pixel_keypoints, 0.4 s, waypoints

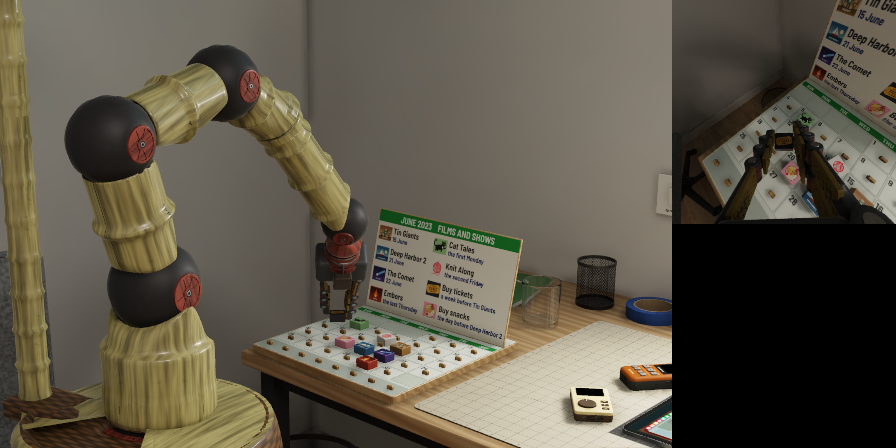R 3 154 2142, -4 58 81, 100 -2 7, 29. Base. Camera 785, -1 -97 -26

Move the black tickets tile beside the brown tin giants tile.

R529569491534622492553625483 B500500500
